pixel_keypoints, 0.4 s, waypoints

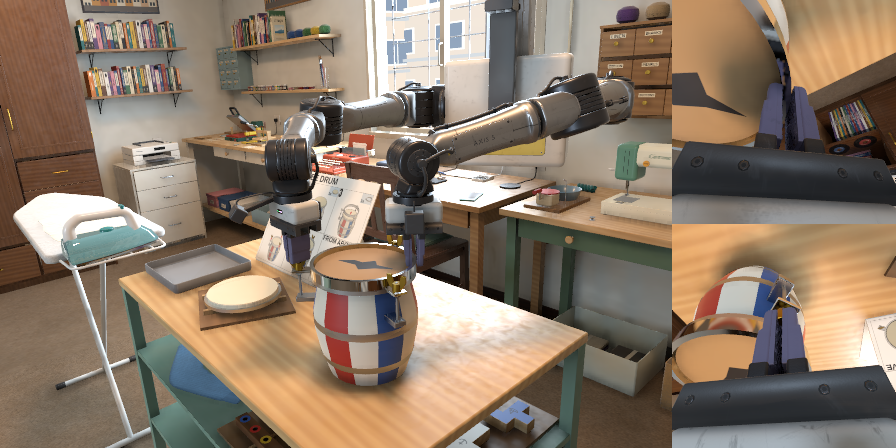R -69 55 912, 7 95 29, -56 -21 80, 3. L 139 58 890, 6 95 29, 99 -3 -11, 8. Base. Camera 536, -7 -96 -29

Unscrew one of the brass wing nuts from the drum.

R455448500465543509456544490 L576449499582547500572547499 B500500500
